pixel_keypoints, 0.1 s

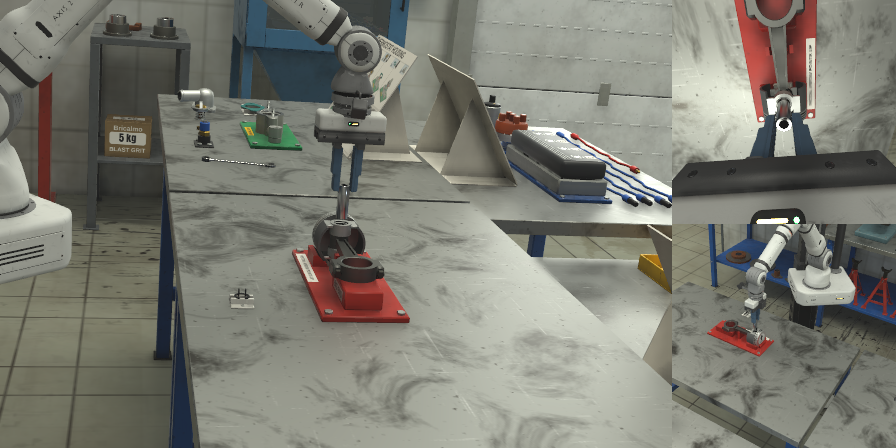R 14 -68 1739, -9 95 29, -98 -3 -20, 19. Base. Camera 584, 9 -95 -29

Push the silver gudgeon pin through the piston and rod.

R514338501513443500501443502 B500500500
